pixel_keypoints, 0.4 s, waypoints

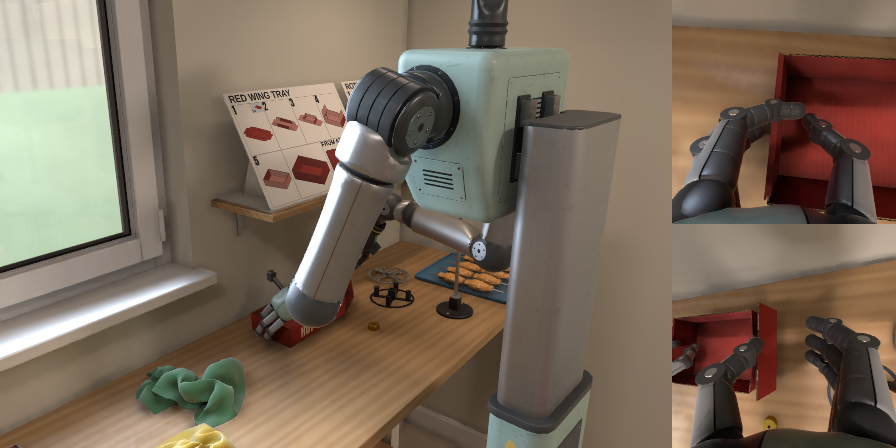R 15 111 1693, -55 68 49, 61 -8 79, 49, tips 0 -34 145, 23 33 147, 0 33 147, -23 33 146. L -161 261 1526, -48 63 61, 65 -22 73, 59, tips 0 31 145, 23 11 126, 0 -46 147, -23 -31 147. Base. Camera 757, 0 -95 -31

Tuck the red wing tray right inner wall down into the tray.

R537514522504556512518555517t500500500i500500500m500501500r500499500 L457616501448647501426662501t500500500i500509497m500500500r500500500 B500500500
